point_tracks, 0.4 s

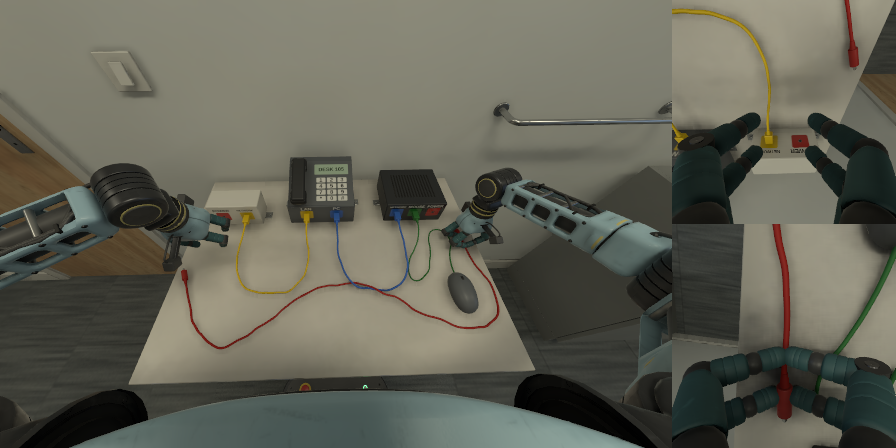R 376 59 677, 2 68 74, -98 14 -11, 0, tips 19 -5 110, 19 7 110, -19 11 107, -19 -11 107. L -292 27 518, -5 29 95, -100 1 -6, 43, tips 19 30 131, 19 -30 131, -19 -30 131, -19 30 131. Base. Head -2 53. Camera 571, 0 -60 -80
0: (477.3, 214.4, 0.589)
1: (462.5, 241.9, 0.678)
2: (456.4, 242.9, 0.676)
3: (0.019, -0.005, 0.110)
4: (0.019, 0.007, 0.110)
5: (-0.019, 0.011, 0.107)
6: (-0.019, -0.011, 0.107)
10: (176.5, 218.5, 0.404)
11: (194.8, 234.9, 0.516)
12: (223.0, 234.7, 0.520)
13: (0.019, 0.030, 0.131)
14: (0.019, -0.030, 0.131)
15: (-0.019, -0.030, 0.131)
16: (-0.019, 0.030, 0.131)
base: (0.000, 0.000, 0.000)
head: (-0.030, 0.925)

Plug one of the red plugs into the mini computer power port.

0: (466.6, 201.2, 0.555)
1: (452.4, 232.8, 0.643)
2: (445.6, 233.2, 0.642)
3: (0.019, 0.013, 0.091)
4: (0.019, -0.018, 0.081)
5: (-0.019, -0.010, 0.085)
6: (-0.019, 0.010, 0.085)
10: (176.6, 218.4, 0.403)
11: (194.9, 234.8, 0.516)
12: (223.1, 234.6, 0.519)
13: (0.019, 0.029, 0.131)
head: (-0.032, 0.923)
